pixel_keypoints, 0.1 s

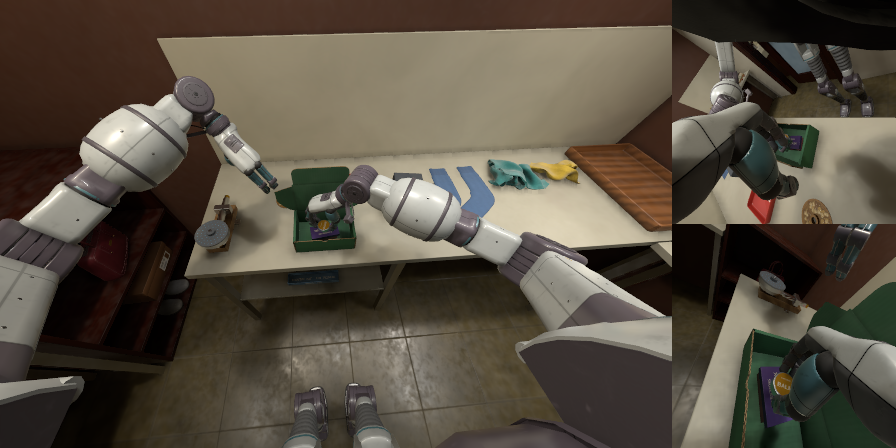R -44 3 809, 1 57 82, -94 -28 21, 40, tips 22 29 153, 29 89 155, 6 89 154. L -240 -134 700, 13 39 91, -77 -54 34, 57, tips 21 -20 153, 30 -97 155, 6 -98 155. Base. Camera 733, 0 -59 -81

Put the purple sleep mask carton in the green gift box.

R485474523493507523481502519t501508499i500494499m500497499 L402395500413424503431443499t500503500i500499500m500499500 B500500500
